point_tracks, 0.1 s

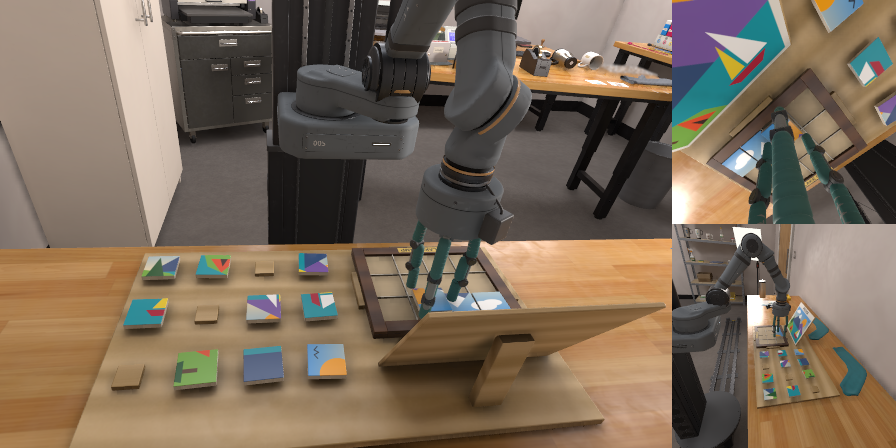R 145 107 629, -8 82 56, -99 1 -16, 59. Base. Camera 483, 8 -82 -56
0: (447.9, 228.9, 0.561)
1: (453.3, 291.7, 0.635)
2: (404.7, 293.7, 0.622)
base: (0.000, 0.000, 0.000)

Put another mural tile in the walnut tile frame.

0: (446.6, 231.4, 0.563)
1: (448.9, 293.9, 0.636)
2: (407.0, 295.6, 0.625)
